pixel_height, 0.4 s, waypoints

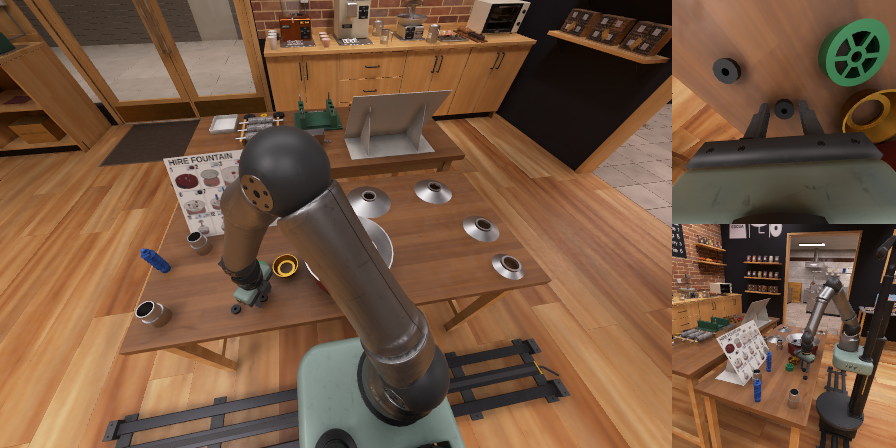R -231 692 271, 0 100 0, 36 0 93, 42. Base. Camera 710, 0 77 64, 100 0 0

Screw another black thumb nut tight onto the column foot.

R262296015500500500460
